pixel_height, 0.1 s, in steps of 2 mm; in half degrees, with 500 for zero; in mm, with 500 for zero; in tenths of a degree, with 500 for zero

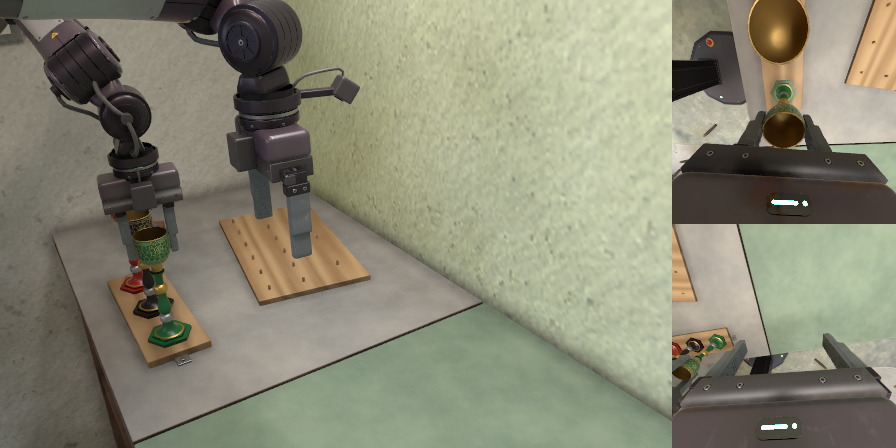R -81 295 650, 0 100 0, 43 0 -90, 110. L -305 413 857, 1 100 0, 92 0 38, 52. Base. Camera 1406, -3 42 91, 100 6 0

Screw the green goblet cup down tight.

R280224556 L151246497500551500494 B500500500
